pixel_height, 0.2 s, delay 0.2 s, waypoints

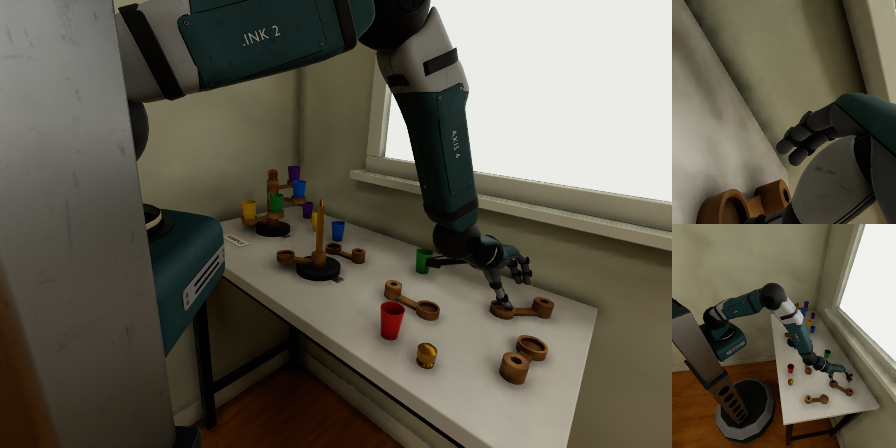R 388 322 576, 53 85 -4, 65 -37 66, 63, tips 15 8 124, 21 86 126, 4 85 125. Base. Camera 367, 2 33 94, 100 -6 0

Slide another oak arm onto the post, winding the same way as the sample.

R519284058490495500501t500500500i500500500m500500500 B500500500
